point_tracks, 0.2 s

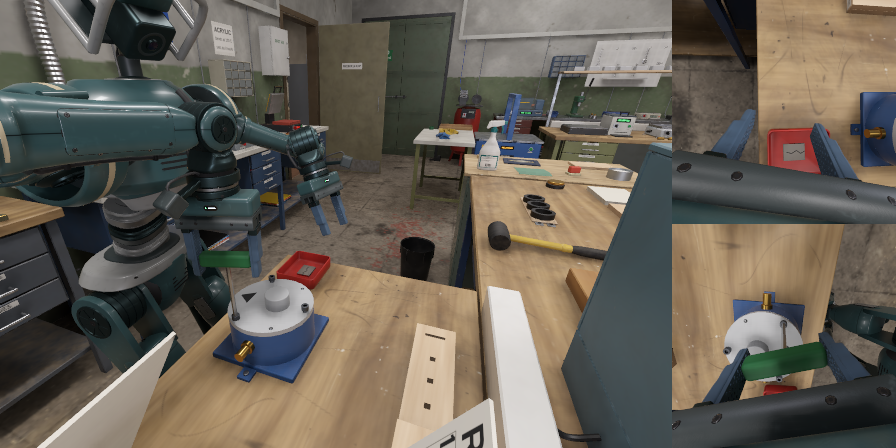R -168 67 488, 0 92 40, -100 -2 4, 79. L -4 2 763, 34 93 16, -55 33 -77, 66. Base. Camera 443, 0 -91 -40
0: (215.3, 192.1, 0.441)
1: (258.3, 266.9, 0.486)
2: (195.3, 265.0, 0.491)
10: (316.2, 176.8, 0.744)
11: (323.1, 230.0, 0.730)
12: (342.7, 218.1, 0.796)
base: (0.000, 0.000, 0.000)

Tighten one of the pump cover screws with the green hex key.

0: (215.9, 192.5, 0.442)
1: (255.5, 267.2, 0.487)
2: (199.1, 265.1, 0.492)
10: (316.5, 176.9, 0.744)
11: (323.3, 230.2, 0.730)
12: (342.9, 218.3, 0.796)
